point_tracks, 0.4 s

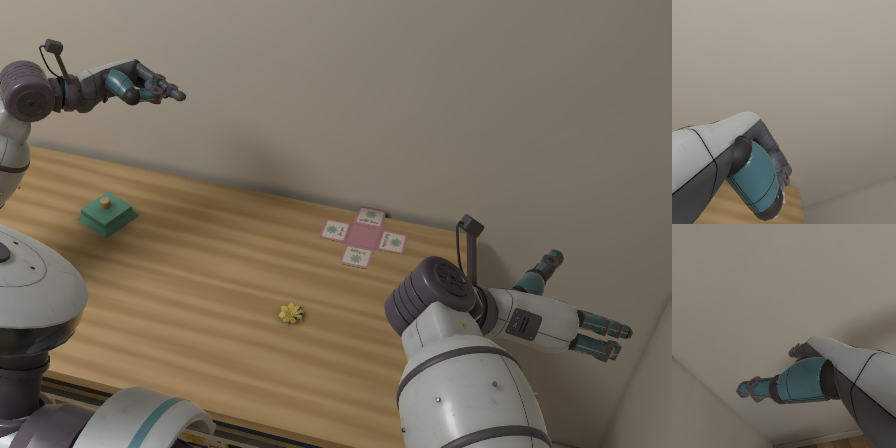R 299 114 1122, 37 -2 93, 85 42 -33, 98, tips 85 35 146, 34 154 141, 6 150 151. L -292 -229 1474, 94 33 2, -17 52 -83, 0, tips 30 -55 100, 26 -61 154, 8 -54 93. Base. Camera 2055, 3 -72 -69
0: (539.6, 317.6, 1.010)
1: (512.4, 287.2, 1.141)
2: (592.2, 325.5, 1.102)
3: (0.085, 0.035, 0.146)
4: (0.034, 0.154, 0.141)
5: (0.006, 0.150, 0.151)
10: (110.8, 74.0, 1.471)
11: (171.8, 98.5, 1.465)
12: (175.5, 94.2, 1.482)
13: (0.030, -0.055, 0.100)
14: (0.026, -0.061, 0.154)
15: (0.008, -0.054, 0.093)
base: (0.000, 0.000, 0.000)

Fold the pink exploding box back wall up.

0: (539.6, 317.6, 1.010)
1: (533.8, 297.5, 1.130)
2: (569.7, 314.7, 1.113)
3: (0.077, 0.125, 0.094)
4: (0.038, 0.174, 0.123)
5: (0.006, 0.186, 0.129)
10: (110.8, 73.9, 1.471)
11: (171.8, 98.5, 1.465)
12: (175.5, 94.1, 1.482)
14: (0.026, -0.059, 0.154)
